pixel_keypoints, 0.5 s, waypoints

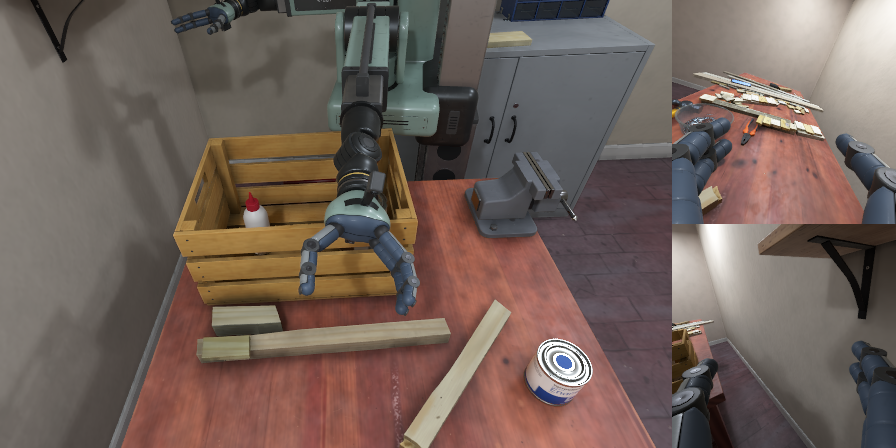R -415 -574 1149, -54 64 -54, -83 -32 45, 126, tips 0 -75 146, 12 74 147, -12 74 147. L 25 80 467, -4 76 -65, -97 -18 -16, 103, tips 0 61 146, 12 -60 147, -12 -60 147. Camera 649, -4 -73 -69

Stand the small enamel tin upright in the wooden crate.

R387185500 L585542483602694514660637623t500500500i500501500m500501500
